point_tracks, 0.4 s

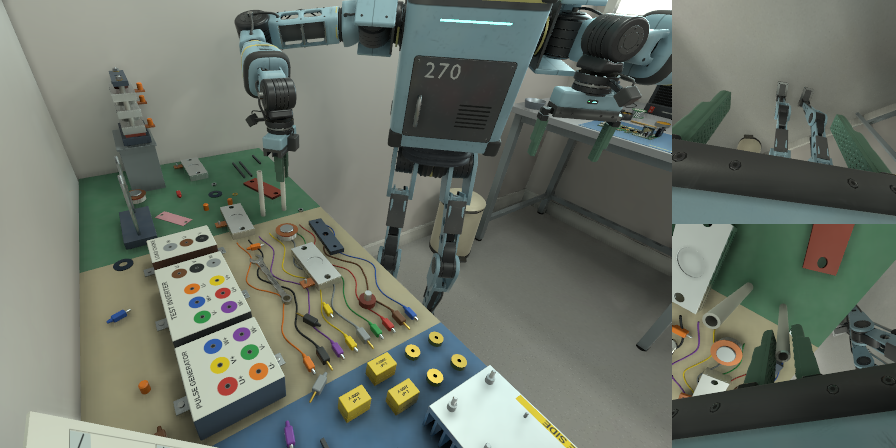R -143 -131 925, -4 82 57, 24 -54 80, 18. L 468 -148 714, -4 82 56, -99 -12 10, 110. Base. Camera 529, 4 -82 -56
0: (279.0, 130.1, 0.857)
1: (278.6, 177.1, 0.909)
2: (283.8, 170.9, 0.940)
10: (589.1, 90.1, 0.646)
11: (529.6, 147.8, 0.720)
12: (596.2, 154.0, 0.707)
base: (0.000, 0.000, 0.000)

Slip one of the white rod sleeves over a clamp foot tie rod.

0: (278.9, 127.9, 0.854)
1: (279.8, 173.7, 0.914)
2: (282.5, 170.5, 0.930)
10: (589.1, 90.2, 0.646)
11: (529.5, 147.8, 0.720)
12: (596.1, 154.0, 0.708)
